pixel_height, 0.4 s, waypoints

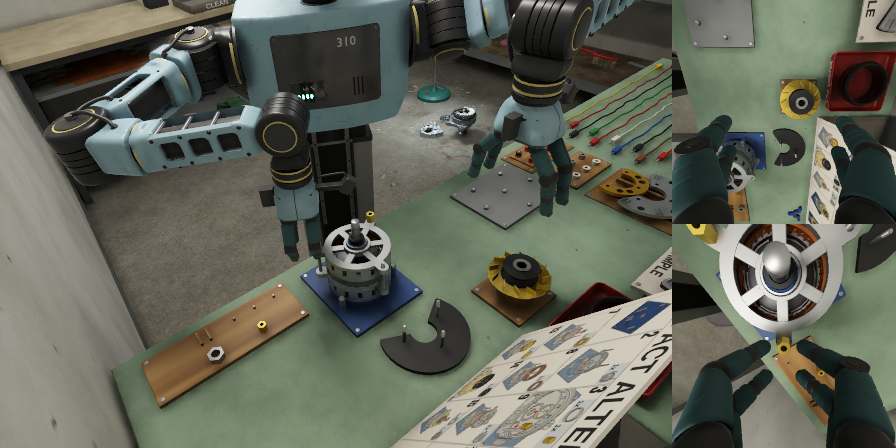R -94 490 526, 0 100 1, 8 1 -100, 26, tips 19 -21 131, 19 21 131, -19 21 131, -19 -21 131. L 232 392 524, 0 100 0, 59 0 -81, 108, tips 19 62 132, 19 -62 131, -19 -62 131, -19 63 131. Base. Camera 611, -6 65 76, 100 9 0

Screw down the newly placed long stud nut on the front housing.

R310250122500374499484t500508500i500491500m500492500r500508500 L515181220500500500501t500500500i500500500m500499501r500500500 B500500500
